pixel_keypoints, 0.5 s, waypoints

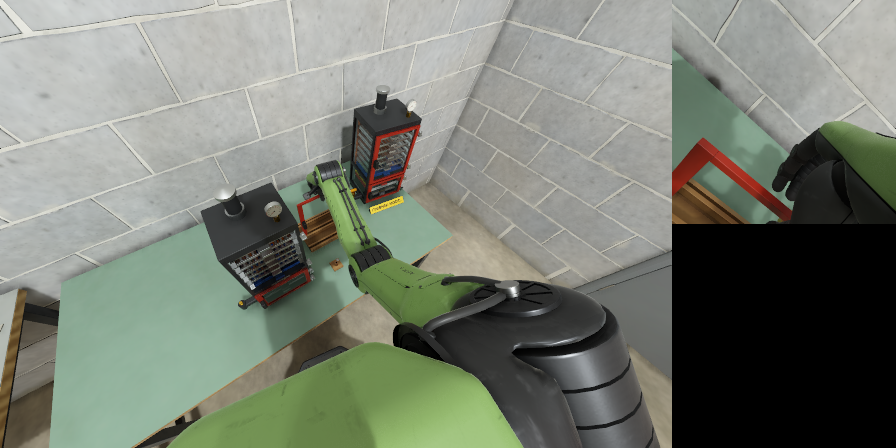R -61 -110 837, 14 48 87, -53 -70 48, 27, tips 15 26 124, 24 68 125, 6 68 125, -10 40 66. Base. Head -22 55. Camera 1587, 0 -57 -82

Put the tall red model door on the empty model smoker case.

R476422500485459504481451496t499506500i500491500m500491500r500500500 B500500500
